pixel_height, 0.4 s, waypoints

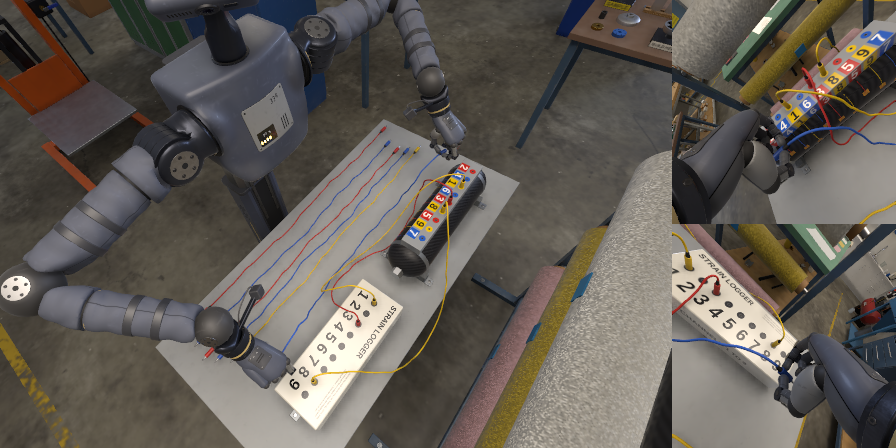R -201 829 132, -9 100 3, 85 9 -51, 1, tips 17 35 106, 19 57 108, 6 45 63, -10 43 56, -22 42 51. L 259 776 705, -4 100 7, -69 -8 72, 1, tips 18 -35 106, 19 -57 107, 7 -45 63, -10 -42 56, -22 -42 51. Base. Camera 978, -6 85 52, 100 8 0

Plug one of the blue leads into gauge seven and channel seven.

R294354183542481482499t501505497i501495496m500500500r500500500l500500500 L430177267472517536499t500495497i501505497m500500500r500500500l501501500 B500500500
